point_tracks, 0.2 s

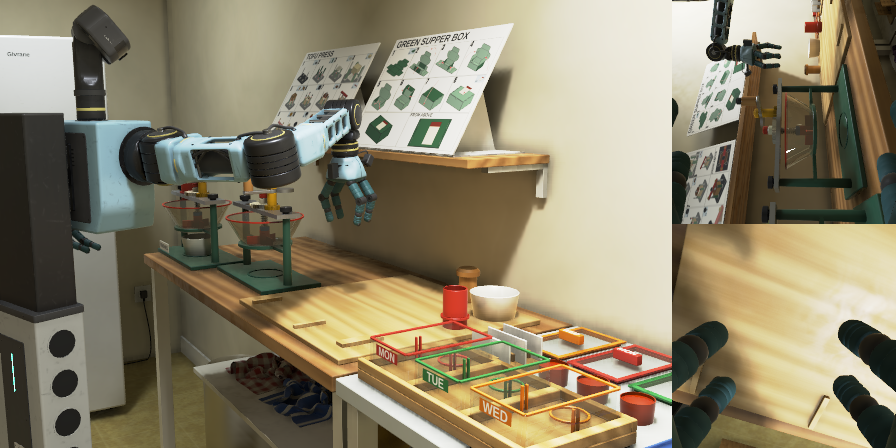R 28 -18 1614, 6 97 22, 77 10 -64, 60, tips 18 -38 131, 19 37 131, -19 38 131, -19 -38 131. L -633 -2 1875, 88 3 -48, 5 98 17, 112, tips 19 66 131, 19 -66 131, -19 -66 131, -19 66 131. Base. Camera 448, -1 -99 -16
0: (344.5, 160.8, 1.587)
1: (333.7, 213.3, 1.639)
2: (361.8, 216.7, 1.589)
3: (0.018, -0.038, 0.131)
4: (0.019, 0.037, 0.131)
5: (-0.019, 0.038, 0.131)
6: (-0.019, -0.038, 0.131)
10: (54.4, 220.5, 1.932)
11: (89.9, 247.3, 1.886)
12: (84.3, 196.5, 1.864)
13: (0.019, 0.066, 0.131)
14: (0.019, -0.066, 0.131)
15: (-0.019, -0.066, 0.131)
16: (-0.019, 0.066, 0.131)
base: (0.000, 0.000, 0.000)

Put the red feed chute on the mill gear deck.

0: (363.7, 170.0, 1.545)
1: (355.4, 223.2, 1.602)
2: (381.9, 227.4, 1.543)
3: (0.018, -0.039, 0.131)
4: (0.019, 0.038, 0.131)
base: (0.000, 0.000, 0.001)
